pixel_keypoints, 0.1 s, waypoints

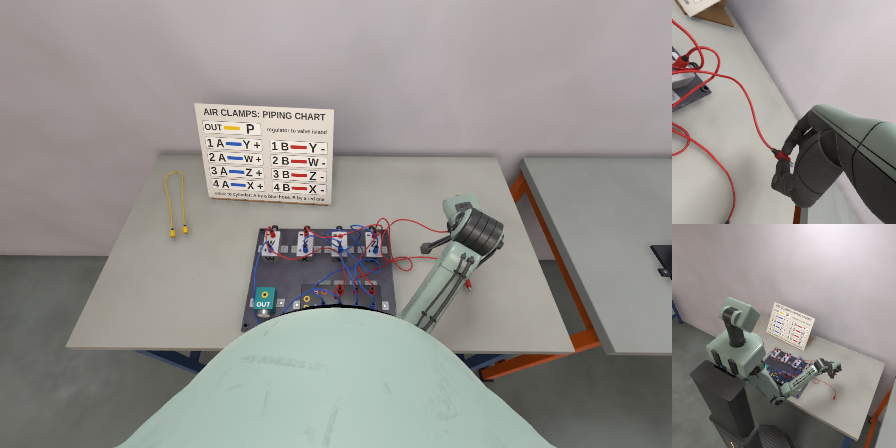R 324 17 796, 39 46 80, -1 -87 50, 1, tips 23 41 129, 25 68 130, 8 55 76, -14 52 67. Base. Head 0 56. Camera 811, 0 -56 -83

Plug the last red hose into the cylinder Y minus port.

R635496590633528585632522579t501510496i502490494m500500500r500500500 B501500500 E499500
